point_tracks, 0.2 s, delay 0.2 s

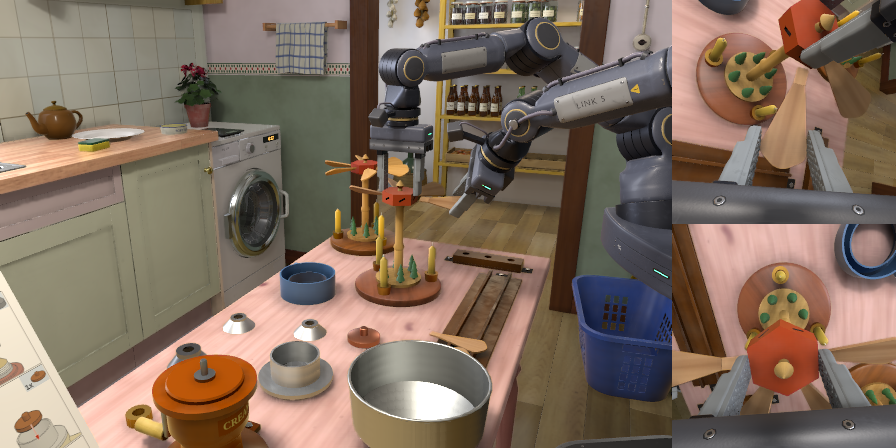R 125 -72 1085, 2 95 31, -87 -14 47, 59. L 227 -42 1031, -33 55 77, 26 -73 64, 40. Base. Camera 482, -1 -95 -31
0: (400.5, 123.9, 1.048)
1: (418.5, 188.2, 1.066)
2: (380.8, 183.8, 1.104)
10: (493.0, 158.4, 0.939)
11: (459.6, 189.1, 1.050)
12: (455.8, 211.7, 1.012)
base: (0.000, 0.000, 0.000)

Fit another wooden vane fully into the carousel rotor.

0: (400.7, 123.8, 1.047)
1: (416.5, 187.9, 1.068)
2: (383.3, 184.0, 1.101)
10: (485.5, 156.9, 0.944)
11: (452.9, 189.4, 1.052)
12: (449.4, 208.2, 1.020)
